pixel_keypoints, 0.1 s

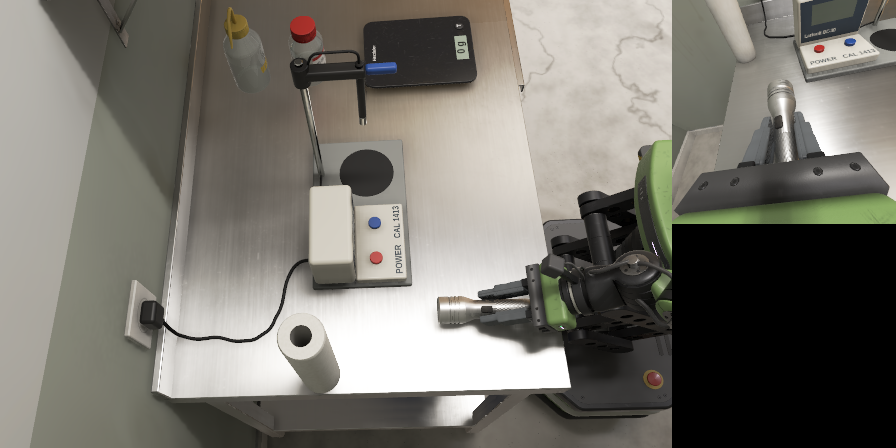R 242 132 939, -80 24 55, 1 -91 41, 30. Camera 971, -8 -42 -90

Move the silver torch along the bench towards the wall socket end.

R724606517651637522648617510
